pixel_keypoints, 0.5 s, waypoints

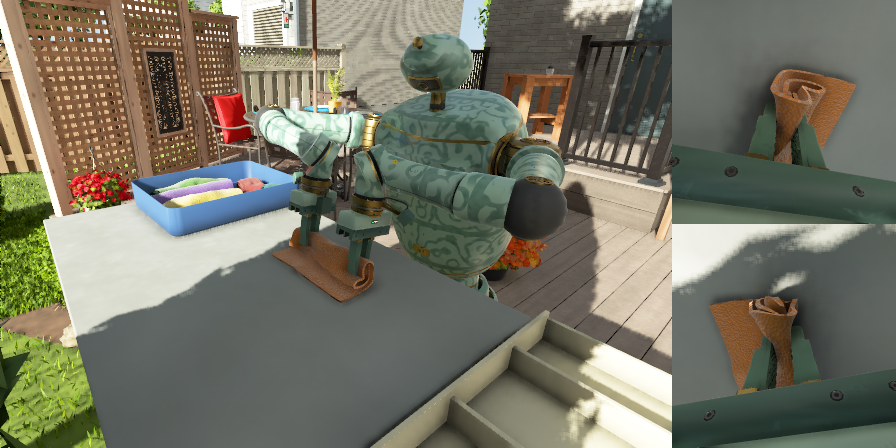R -67 37 935, -15 95 29, 67 -12 73, 15. L 44 90 806, -14 95 28, -72 9 -68, 15. Base. Camera 1232, 1 -92 -39

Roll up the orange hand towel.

R470441475470515502479508494 L523469472520553502529545492 B500500500
